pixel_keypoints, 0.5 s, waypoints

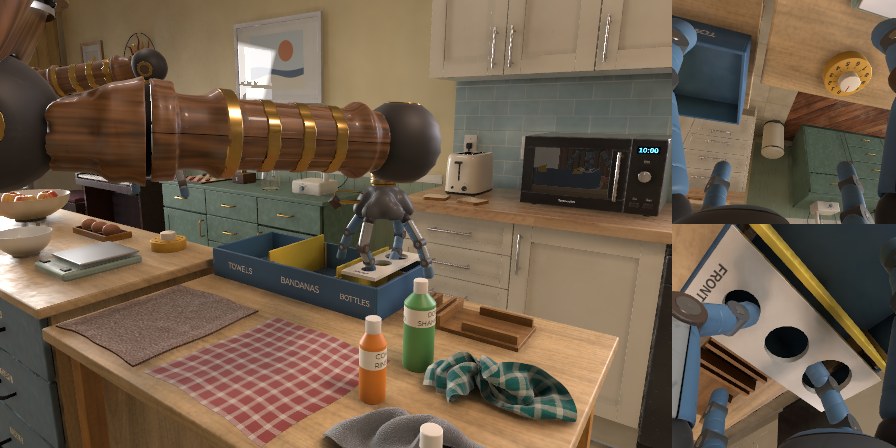R 106 88 1111, 1 98 22, 60 -18 78, 71, tips 0 -44 178, 116 0 177, 0 46 179, -115 0 177. L -412 -122 1277, 10 89 45, -92 26 -30, 195, tips 0 110 179, 110 0 179, 0 -110 179, -110 0 179. Base. Camera 437, 0 -97 -23

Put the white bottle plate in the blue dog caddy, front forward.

R546489504536572509553560499t500516494i500500500m500476491r500500500 L332363500 B500500500
